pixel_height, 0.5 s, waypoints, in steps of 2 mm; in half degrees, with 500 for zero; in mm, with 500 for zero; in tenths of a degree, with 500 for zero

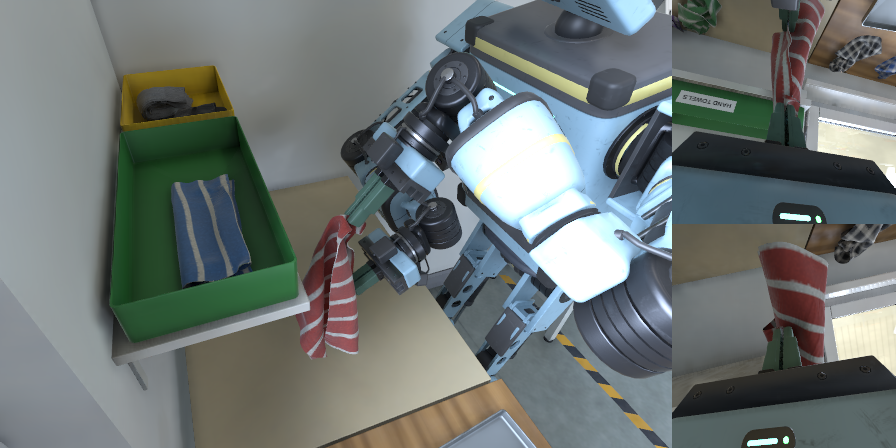R 22 541 452, -81 38 -46, 49 -1 -87, 2. L 34 357 439, -60 77 -23, 36 0 -93, 2. Base. Camera 1553, 1 65 76, 100 -1 0

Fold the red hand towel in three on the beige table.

R334277506519490504501 L353220592499499501498 B500500500
